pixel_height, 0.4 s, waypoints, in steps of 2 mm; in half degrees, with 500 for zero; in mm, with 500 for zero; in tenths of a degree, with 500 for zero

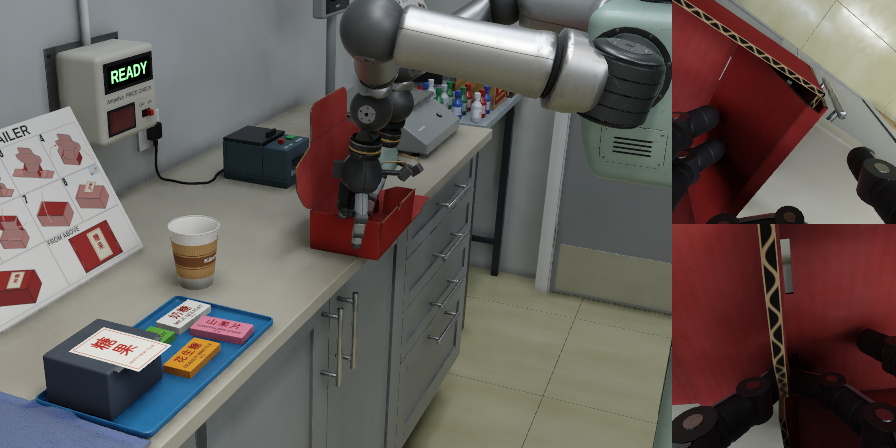R 84 673 1782, -20 98 8, -39 0 -92, 0, tips 0 -6 144, 23 55 146, 0 9 142, -23 37 147. L 46 634 1550, -11 99 3, 12 4 -99, 82, tips 0 52 145, 23 -51 147, 0 -48 147, -23 22 97. Base. Camera 1598, 1 37 93, 100 -2 0

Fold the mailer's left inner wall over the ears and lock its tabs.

R367206459502500499500t500513493i500501501m500487495 L346229480501526520507t500500500i500500500m500493500r500500501 B500500500
